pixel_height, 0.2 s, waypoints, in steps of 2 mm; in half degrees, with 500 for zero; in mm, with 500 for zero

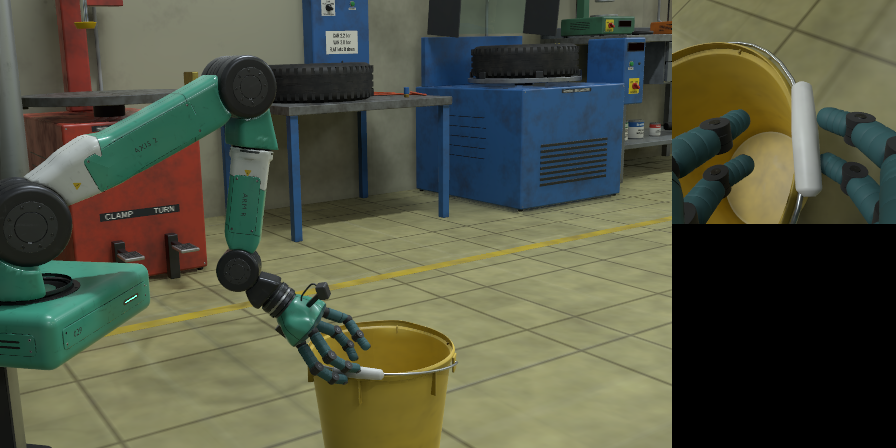R 13 509 1261, 74 67 -4, -30 28 -91, 45, tips 18 -30 147, 18 31 147, -18 32 147, -18 -31 147. Camera 794, -1 21 98, 100 3 0

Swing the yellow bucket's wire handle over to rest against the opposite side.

R353333164495501502501t500500500i500500500m500498500r500500500
